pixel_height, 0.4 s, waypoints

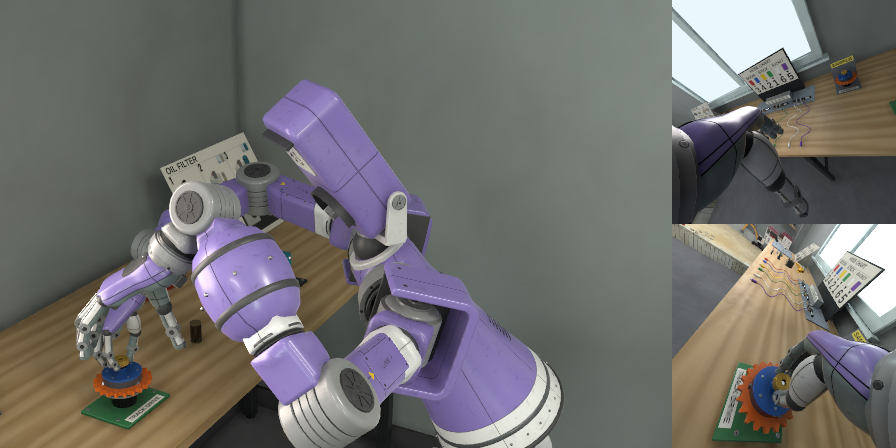R -406 831 1408, 0 100 0, -69 0 -72, 21, tips 14 28 124, 24 63 126, 6 64 125, -10 41 57. L -265 556 990, 0 100 0, 100 0 7, 96, tips 15 12 123, 21 -106 124, 4 -106 125, -13 -107 122. Base. Camera 933, 0 36 93, 100 -1 0

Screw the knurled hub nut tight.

R120359102500585500485t503515496i498492497m500493497r500501499 L133341377 B500500500
